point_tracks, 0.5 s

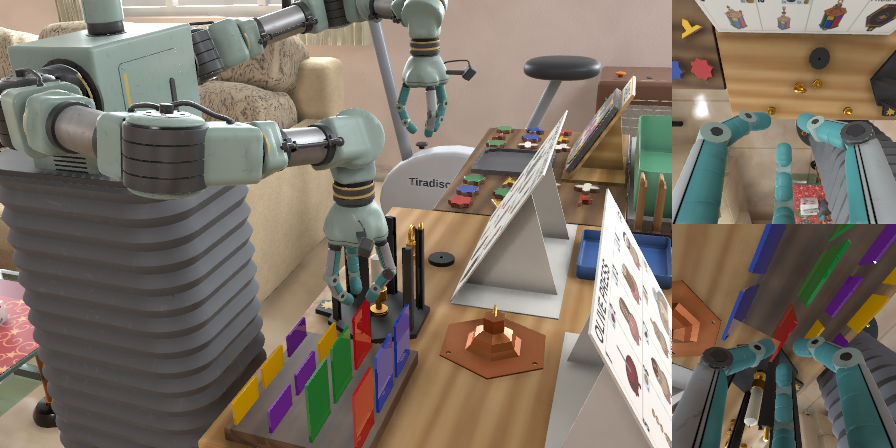R 34 102 1044, 5 92 40, -93 -10 36, 23, tips 0 -20 147, 17 10 146, -17 10 146. L 185 -201 1428, 5 92 40, 15 38 -91, 33, tips 0 24 146, 21 -12 147, -21 -12 147. Base. Camera 1412, -6 -92 -40
0: (354.0, 217.7, 0.997)
1: (370.7, 292.4, 1.036)
2: (344.0, 288.4, 1.052)
3: (0.000, -0.020, 0.147)
4: (0.017, 0.010, 0.146)
5: (-0.017, 0.010, 0.146)
10: (424.0, 68.1, 1.380)
11: (427.7, 129.6, 1.404)
12: (420.8, 123.0, 1.452)
13: (0.000, 0.024, 0.146)
14: (0.021, -0.012, 0.147)
15: (-0.021, -0.012, 0.147)
base: (0.000, 0.000, 0.000)

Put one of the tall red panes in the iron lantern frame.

0: (354.7, 240.3, 1.013)
1: (367.2, 312.3, 1.055)
2: (348.4, 309.3, 1.066)
3: (0.000, -0.012, 0.147)
4: (0.011, 0.007, 0.147)
5: (-0.011, 0.007, 0.147)
10: (424.1, 68.2, 1.380)
11: (427.8, 129.7, 1.403)
12: (420.8, 123.1, 1.452)
15: (-0.022, -0.013, 0.147)
